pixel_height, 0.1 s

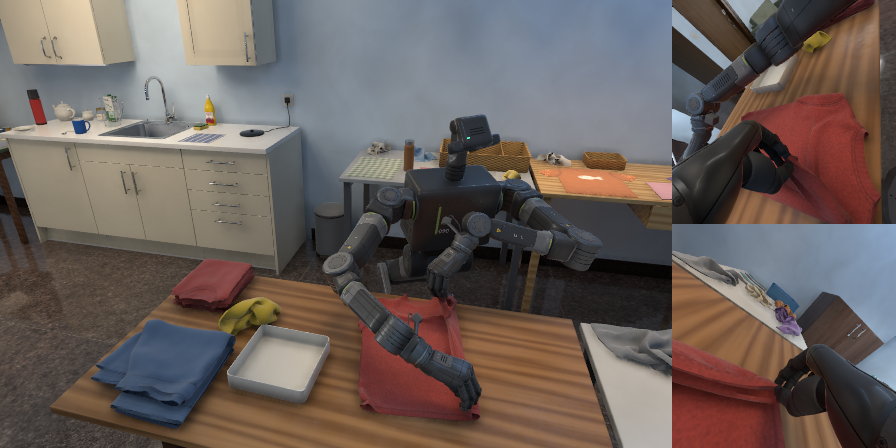R 283 796 755, 35 92 -15, 84 -38 -38, 0, tips 17 44 122, 22 56 126, 5 54 125, -13 50 122, -28 52 109. L 287 731 1099, 0 100 0, 88 0 48, 0, tips 17 -43 122, 21 -58 125, 4 -57 124, -13 -53 122, -28 -55 109. Base. Camera 843, -1 42 91, 100 2 0

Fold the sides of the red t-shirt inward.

R461398044499498497500t501513495i499487495m500495498r500500500l500500500 L432292102500506500500t501486494i499511496m500503499r500500500l500500500 B500500500
